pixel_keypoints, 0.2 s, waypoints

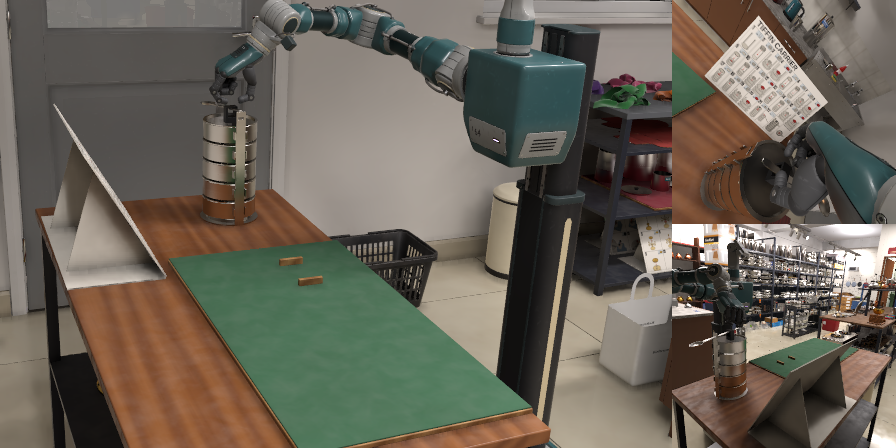R -235 -271 2052, -12 88 46, -89 10 -44, 12, tips 17 28 106, 18 66 108, 6 44 74, -10 40 66, -22 39 59. Base. Camera 737, 5 -94 -34

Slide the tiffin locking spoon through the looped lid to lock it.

R401252503405327503389328502t500500500i500501499m500500500r500500499l500500500 B500500500
